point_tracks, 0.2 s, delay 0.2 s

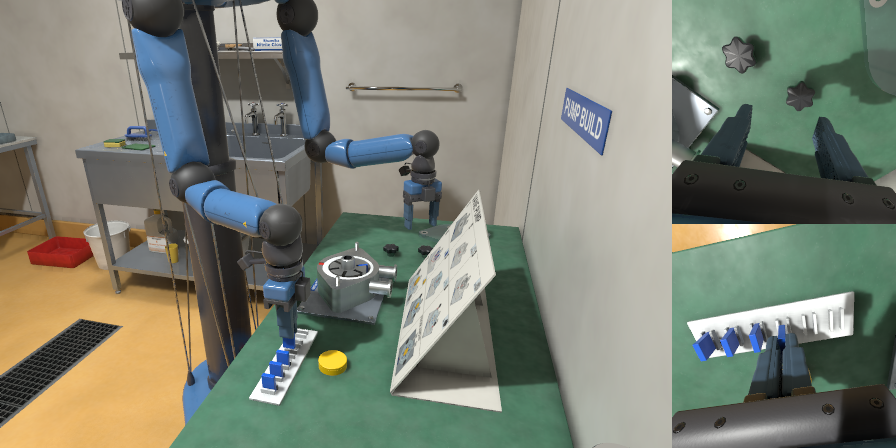R -94 208 881, 2 93 38, 27 -37 89, 7. L 240 -4 1266, 2 93 38, 96 -12 25, 66. Base. Camera 596, -2 -92 -38
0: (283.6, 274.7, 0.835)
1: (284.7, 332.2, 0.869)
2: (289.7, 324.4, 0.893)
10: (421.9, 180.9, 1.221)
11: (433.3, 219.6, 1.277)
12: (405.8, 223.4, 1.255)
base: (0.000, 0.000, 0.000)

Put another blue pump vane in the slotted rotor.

0: (288.7, 250.0, 0.850)
1: (290.1, 306.6, 0.887)
2: (293.8, 301.4, 0.904)
10: (421.9, 180.7, 1.221)
11: (433.2, 219.5, 1.277)
12: (405.7, 223.2, 1.255)
